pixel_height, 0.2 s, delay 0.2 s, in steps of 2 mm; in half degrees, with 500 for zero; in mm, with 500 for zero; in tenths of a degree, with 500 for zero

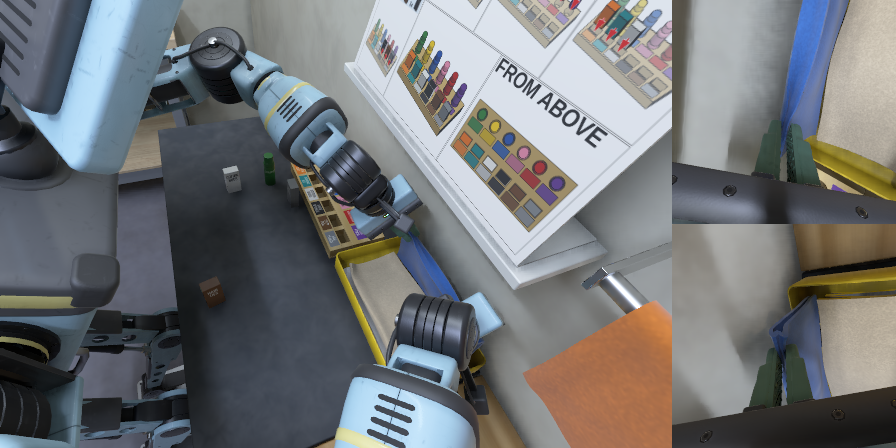R 256 508 225, 55 76 35, -72 65 -26, 7. L 186 506 412, 64 76 8, -72 64 -27, 8. Base. Camera 1440, 7 77 64, 100 -9 0

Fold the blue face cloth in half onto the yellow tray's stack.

R459331465501500500498 L401234466500500501500 B500500500
